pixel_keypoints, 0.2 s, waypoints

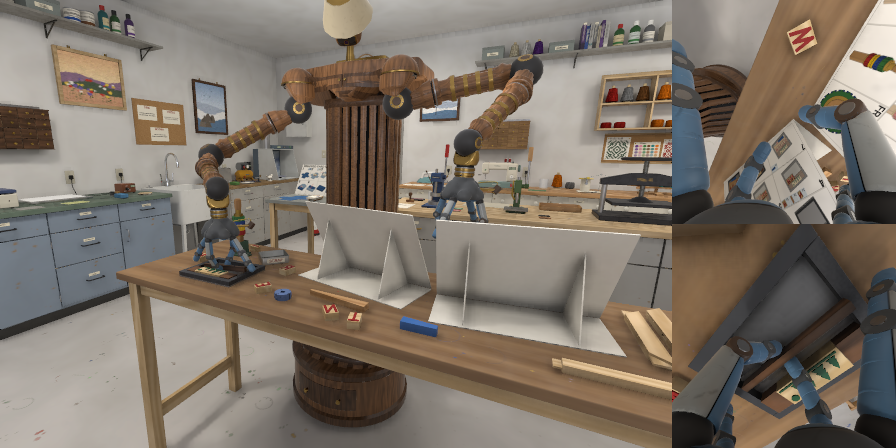R -412 152 1269, 1 98 20, -46 18 -87, 12, tips 0 -18 179, 137 0 166, 0 14 178, -136 0 166. L 389 29 1115, -4 98 20, 72 17 -67, 63, tips 0 41 179, 143 0 160, 0 -41 179, -145 0 159. Base. Camera 1236, 0 -98 -20

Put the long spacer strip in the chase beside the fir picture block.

R384513500391559504383563496t500498500i501500499m500509502r499500499 L624457500631515504608509497t500500500i504500496m500500500r498500498 B500500500
